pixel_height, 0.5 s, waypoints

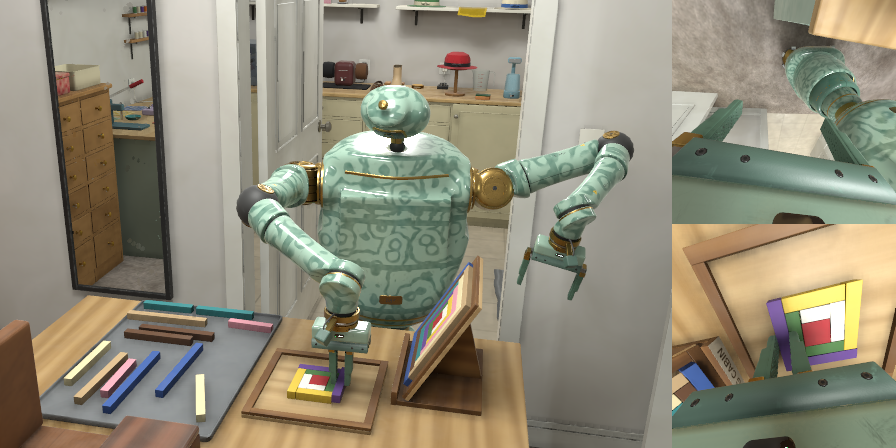R 25 768 1255, 1 100 0, -98 1 19, 16. L 512 695 1557, -13 96 23, -94 -19 27, 110. Base. Camera 806, 1 33 94, 100 -2 0

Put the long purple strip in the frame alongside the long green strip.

R340377037500500500510 L545285111 B500500500
